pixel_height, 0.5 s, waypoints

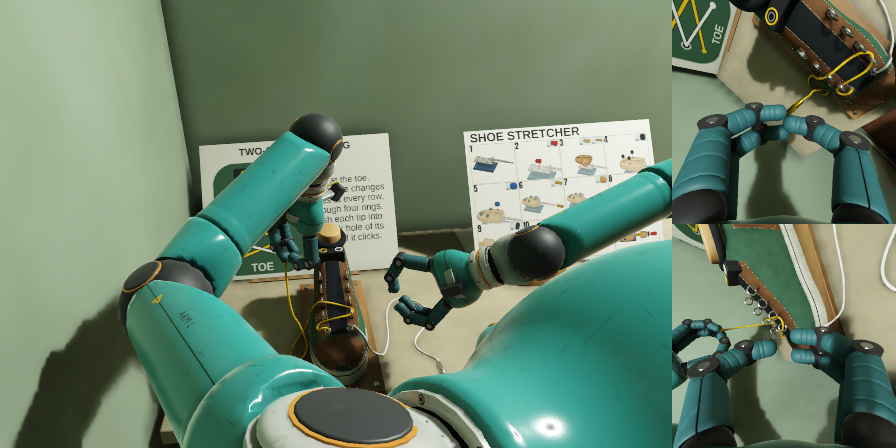R 69 484 723, -79 50 35, 45 86 -23, 13, tips 0 -16 130, 12 14 131, -12 14 131. L -96 428 763, -25 93 28, 59 38 -72, 0, tips 0 8 129, 12 -6 130, -12 -2 130. Base. Camera 613, -2 44 90, 100 5 0

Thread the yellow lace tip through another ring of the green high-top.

R393297128i500500500m500500500 L322282133495482489501t500498499i500503499m500501500 B500500500
